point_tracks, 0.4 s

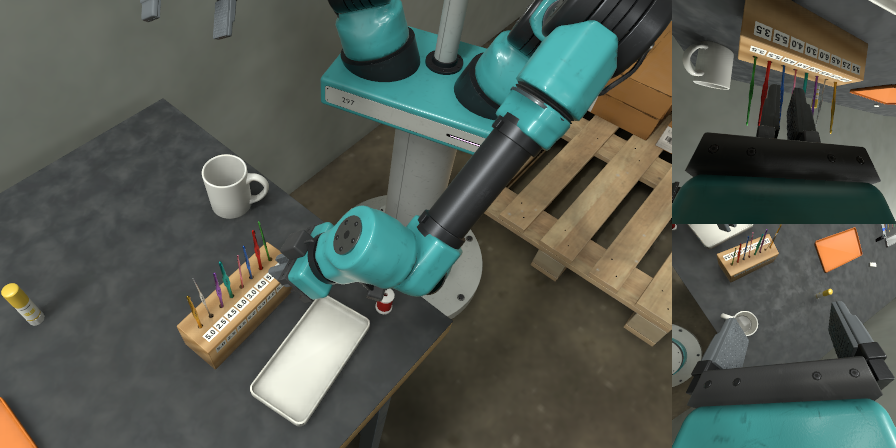R -202 -279 752, -8 99 8, -75 -1 -66, 94. L -73 68 807, -62 21 76, -40 75 -53, 12. Camera 823, 1 -60 -80
0: (192.9, -71.8, 0.742)
1: (224.5, 29.1, 0.789)
2: (146.8, 8.1, 0.715)
10: (335.4, 255.2, 0.717)
11: (280.1, 277.8, 0.799)
12: (289.9, 260.5, 0.816)

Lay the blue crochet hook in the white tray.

0: (192.8, -71.9, 0.742)
1: (224.5, 29.1, 0.789)
2: (146.7, 8.1, 0.715)
10: (311.8, 246.9, 0.722)
11: (259.3, 270.1, 0.804)
12: (269.5, 253.1, 0.822)
